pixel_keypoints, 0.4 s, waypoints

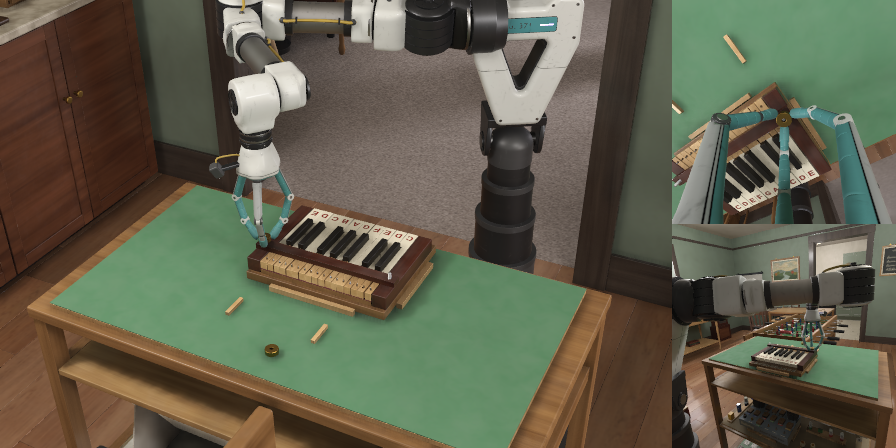R -137 23 1781, 3 84 54, 3 -54 84, 22, tips 0 -18 200, 15 8 199, -14 9 199. Base. Camera 1072, -3 -84 -54

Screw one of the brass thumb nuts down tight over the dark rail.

R423436500422519507433514493t500511496i487494495m512491494 B500499501
